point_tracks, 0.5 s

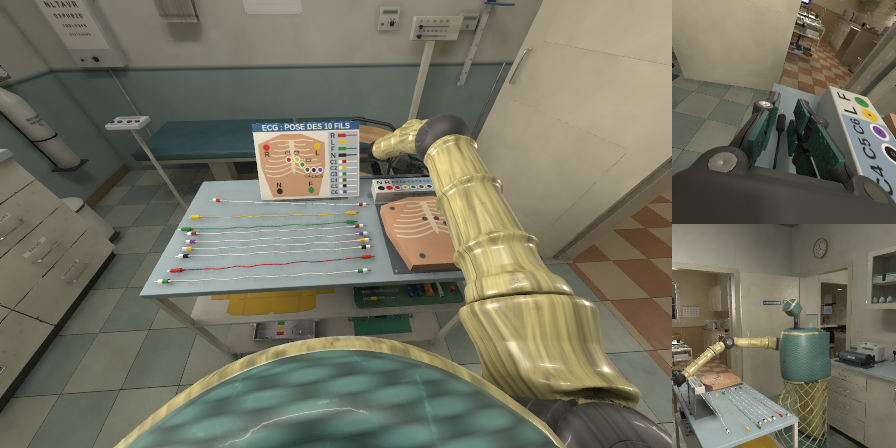R 393 -267 1041, 93 22 30, 5 73 -68, 21. Base. Head -8 47. Camera 1456, 0 -68 -73
0: (397.6, 157.7, 1.006)
1: (418.2, 163.2, 1.055)
2: (420.8, 168.1, 1.027)
base: (0.000, 0.000, 0.000)
head: (-0.137, 0.820)

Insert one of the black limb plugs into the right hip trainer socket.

0: (398.0, 157.8, 1.005)
1: (418.5, 163.2, 1.055)
2: (421.2, 168.1, 1.027)
